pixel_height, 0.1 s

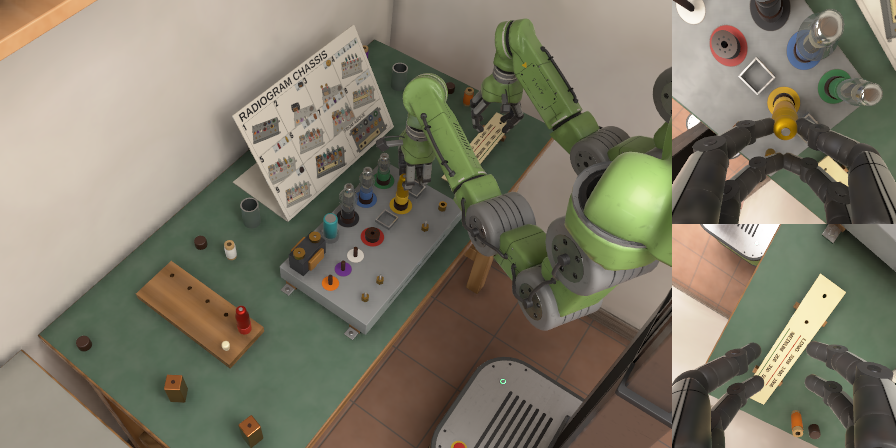R 390 1192 1172, 0 100 0, -100 0 5, 42, tips 18 -29 146, 18 29 147, -18 29 146, -18 -29 147. L 182 1182 990, 0 100 1, -13 -1 99, 16, tips 19 17 146, 18 -15 146, -18 -5 143, -18 4 143. Base. Camera 1341, 1 81 59, 100 -1 0

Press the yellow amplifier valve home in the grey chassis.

R492122149500500500499t500500500i500501500m500500500r500501500 L411178153500500499485t500466480i499547465m500536472r500463471 B500500500
